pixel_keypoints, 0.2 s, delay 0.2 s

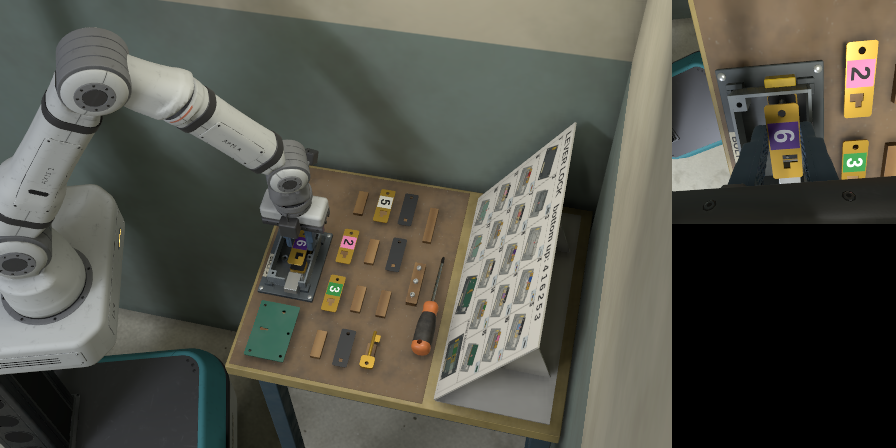R -64 31 1783, 8 56 83, 96 17 -20, 27. Base. Camera 1544, -8 -55 -83

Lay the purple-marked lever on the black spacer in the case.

R458470503454523502476529503 B500500500
